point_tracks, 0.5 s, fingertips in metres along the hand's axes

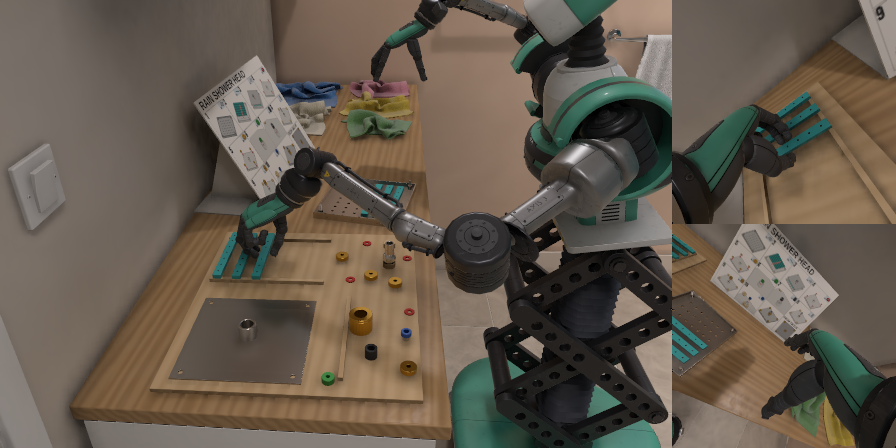R 159 -367 1434, 3 87 49, -99 -2 11, 96, tips 15 -12 123, 21 106 124, 4 106 125, -13 107 122, -28 104 102. L -140 50 1128, -1 87 50, 100 5 -7, 21, tips 15 -29 124, 24 -65 125, 6 -64 126, -10 -40 66, -21 -39 59. Base. Camera 625, -3 -87 -49
0: (399.9, 25.5, 1.375)
1: (422.3, 75.6, 1.427)
2: (375.4, 75.7, 1.440)
3 thumb: (0.015, -0.012, 0.123)
4 index: (0.021, 0.106, 0.124)
5 middle: (0.004, 0.106, 0.125)
6 ring: (-0.013, 0.107, 0.122)
7 little: (-0.028, 0.104, 0.102)
10: (260.4, 193.9, 1.069)
11: (273.8, 249.1, 1.127)
12: (253.4, 248.0, 1.130)
13 thumb: (0.015, -0.029, 0.124)
14 index: (0.024, -0.065, 0.125)
15 middle: (0.006, -0.064, 0.126)
16 ring: (-0.010, -0.040, 0.066)
17 little: (-0.021, -0.039, 0.059)
base: (0.000, 0.000, 0.000)

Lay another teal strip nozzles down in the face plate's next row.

10: (260.5, 195.5, 1.070)
11: (272.2, 250.5, 1.129)
12: (255.0, 249.4, 1.131)
13 thumb: (0.015, -0.033, 0.124)
14 index: (0.024, -0.062, 0.125)
15 middle: (0.006, -0.059, 0.125)
17 little: (-0.021, -0.040, 0.059)
